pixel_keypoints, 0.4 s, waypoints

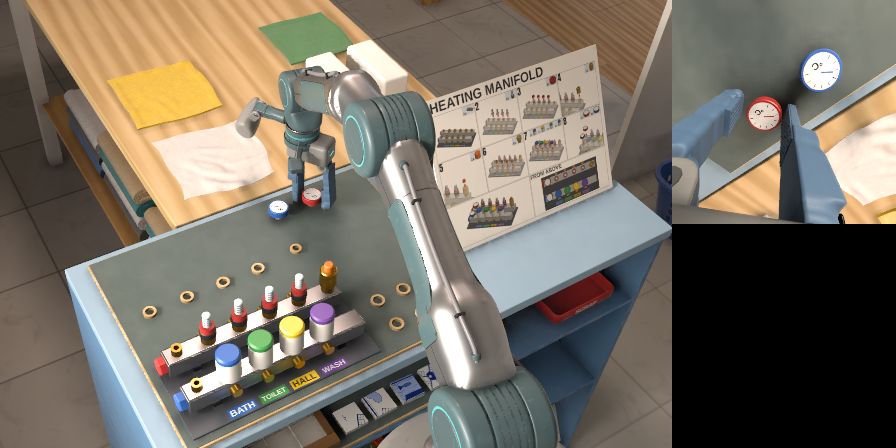R -69 -61 1677, -5 71 70, -91 -32 26, 50. Base. Camera 1172, 5 -71 -70

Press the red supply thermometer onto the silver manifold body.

R467385502481463502450446502 B500500500
